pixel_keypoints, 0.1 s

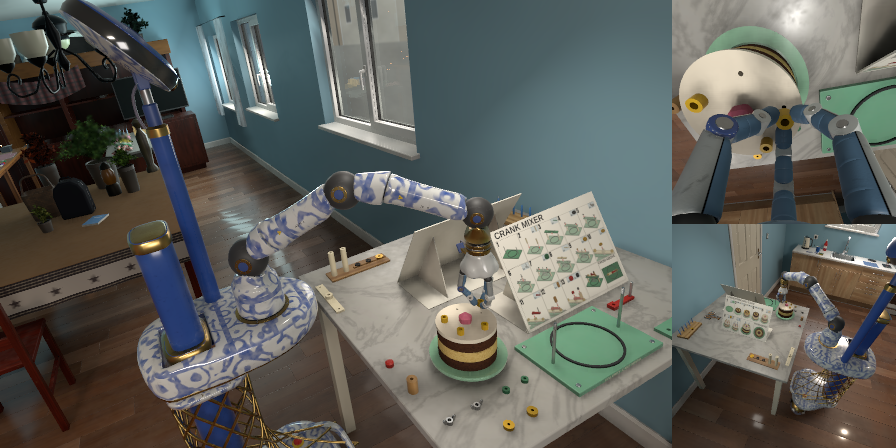R 374 198 1139, 17 89 41, 95 -4 -31, 12, tips 0 -13 146, 13 7 147, -12 7 146. Base. Camera 876, -16 -90 -41

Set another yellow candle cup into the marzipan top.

R641556500639615499647614502t500509496i490494495m511492493 B500500500
